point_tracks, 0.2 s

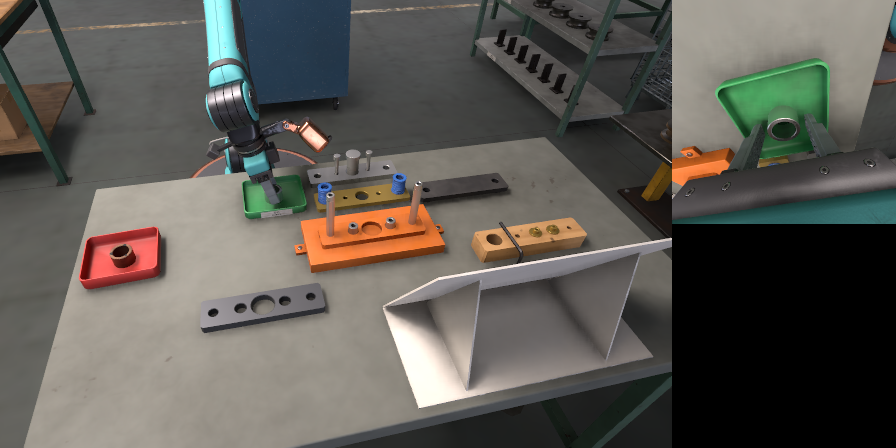R -146 -79 1005, 24 66 71, -21 -68 71, 56. Camera 668, 1 -73 -69
0: (251.7, 147.6, 0.920)
1: (273.2, 199.2, 0.978)
2: (269.5, 178.6, 1.032)

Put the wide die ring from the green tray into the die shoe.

0: (251.6, 147.6, 0.920)
1: (272.0, 193.6, 0.992)
2: (270.3, 183.8, 1.018)
